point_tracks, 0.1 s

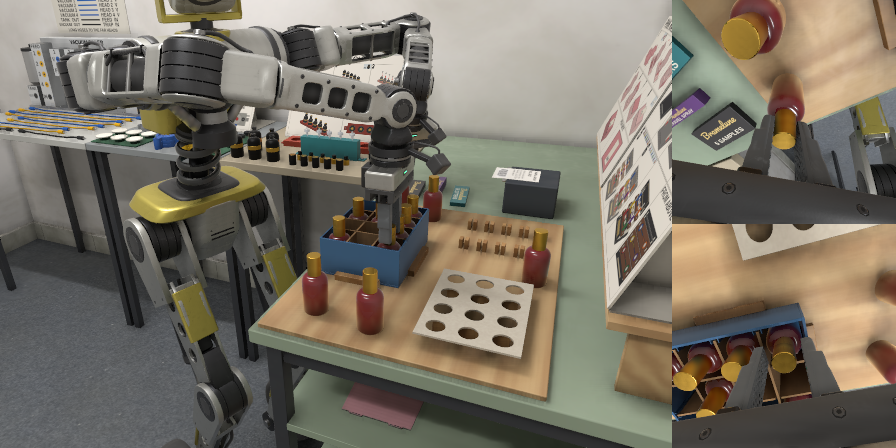R 90 11 867, 3 91 42, -40 40 -82, 35. L 144 -113 1144, -6 78 62, -93 17 -32, 21. Base. Camera 478, -3 -91 -42
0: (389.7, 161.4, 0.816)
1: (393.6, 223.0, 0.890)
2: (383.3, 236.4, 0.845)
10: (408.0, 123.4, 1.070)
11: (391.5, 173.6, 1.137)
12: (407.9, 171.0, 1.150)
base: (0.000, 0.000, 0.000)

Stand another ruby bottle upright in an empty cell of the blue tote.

0: (390.4, 156.0, 0.812)
1: (394.3, 218.4, 0.886)
2: (384.0, 231.5, 0.840)
10: (408.1, 120.0, 1.067)
11: (395.8, 169.9, 1.138)
12: (403.9, 168.6, 1.144)
